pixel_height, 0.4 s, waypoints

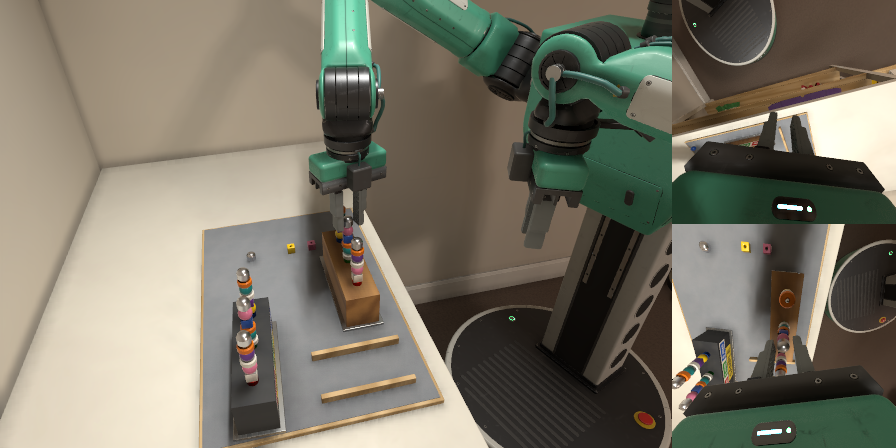R 8 424 620, -1 100 -1, 89 1 46, 27. L 238 346 469, -1 100 0, -22 0 -98, 20. Camera 587, -2 57 82, 100 3 0

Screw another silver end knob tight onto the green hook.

R347218163501431501500 L532231240500500500500
